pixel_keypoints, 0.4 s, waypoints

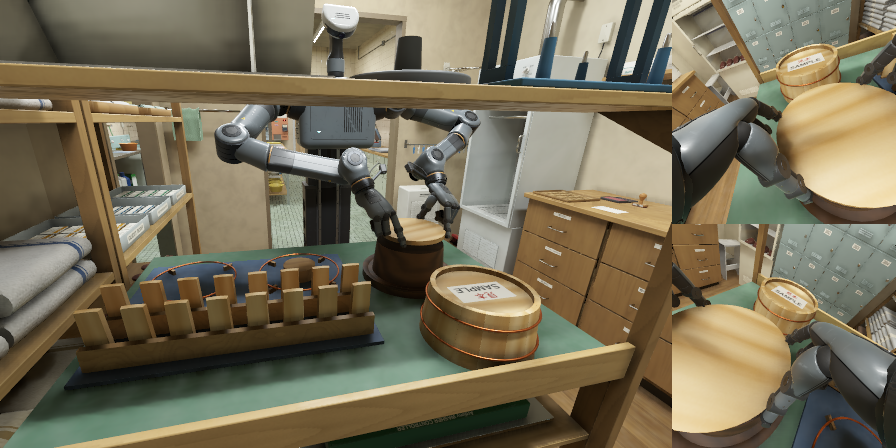R 140 33 833, 22 88 42, 36 33 -87, 68, tips 15 -13 121, 29 106 123, 6 36 73, -12 33 68. L 292 12 904, -25 95 18, -52 -29 80, 71, tips 20 16 121, 29 -107 123, 6 -36 73, -12 -33 68. Base. Camera 1227, 1 -95 -32

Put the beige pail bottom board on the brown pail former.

R546459507546511497559526513t512505502i499495502m500499500r500500500 L608451501585503492605515505t508496501i499508503m500500500r500500500 B500500500
